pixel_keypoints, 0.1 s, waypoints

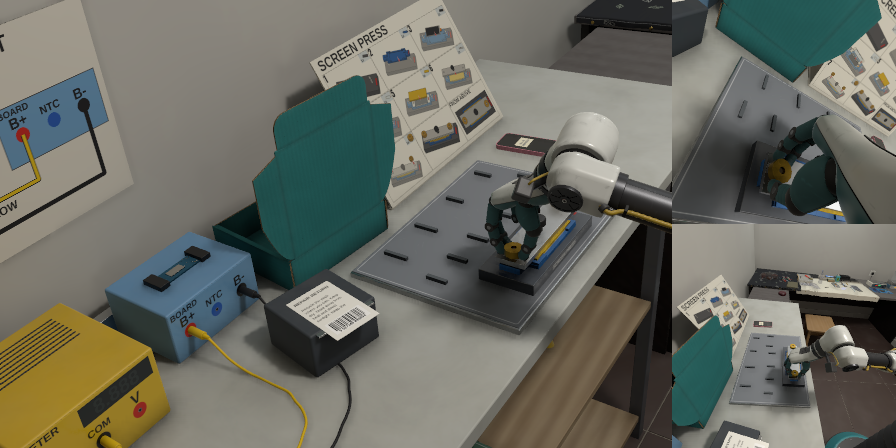R 268 36 1211, 12 85 52, -63 -34 70, 20, tips 16 30 124, 24 65 125, 7 66 125, -10 41 57, -22 41 51. Base. Camera 771, -12 -84 -53

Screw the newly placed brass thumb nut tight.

R676429500681539503672527497t501513496i499494498m499490496r501499500l500500500 B500500500
